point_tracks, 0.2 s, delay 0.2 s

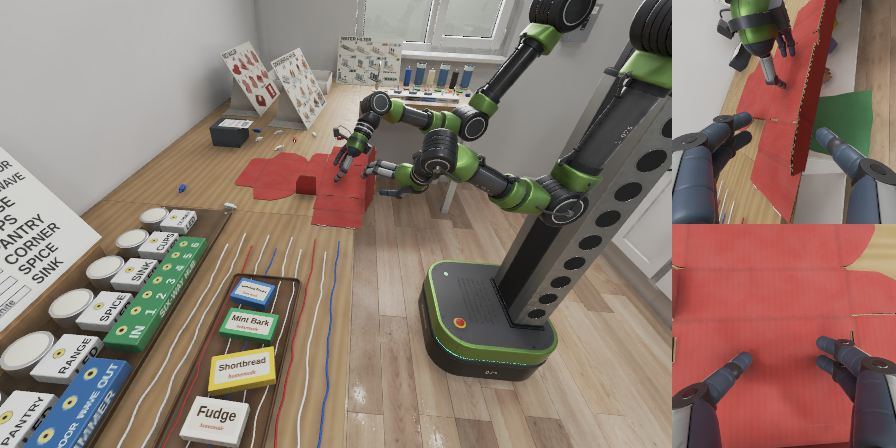R 8 -182 1016, -49 61 62, 7 -68 73, 70, tips 0 -44 146, 12 43 147, -12 43 147. L 113 -117 848, -67 -2 74, 61 56 56, 70, tips 0 44 146, 12 -43 147, -12 -43 147. Base. Camera 506, 4 -79 -62
0: (356.2, 141.5, 0.941)
1: (336.5, 176.8, 0.983)
2: (338.3, 162.2, 1.049)
3: (0.000, -0.044, 0.146)
4: (0.012, 0.043, 0.147)
5: (-0.012, 0.043, 0.147)
10: (411.5, 177.5, 0.759)
11: (383.1, 191.5, 0.873)
12: (366.2, 171.1, 0.822)
13: (0.000, 0.044, 0.146)
14: (0.012, -0.043, 0.147)
15: (-0.012, -0.043, 0.147)
base: (0.000, 0.000, 0.000)

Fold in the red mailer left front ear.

0: (356.1, 145.9, 0.948)
1: (337.1, 180.8, 0.994)
2: (338.9, 165.1, 1.058)
3: (0.000, -0.046, 0.147)
4: (0.012, 0.043, 0.146)
5: (-0.012, 0.043, 0.146)
10: (397.8, 188.7, 0.743)
11: (378.1, 200.7, 0.866)
12: (369.9, 170.6, 0.839)
13: (0.000, 0.043, 0.146)
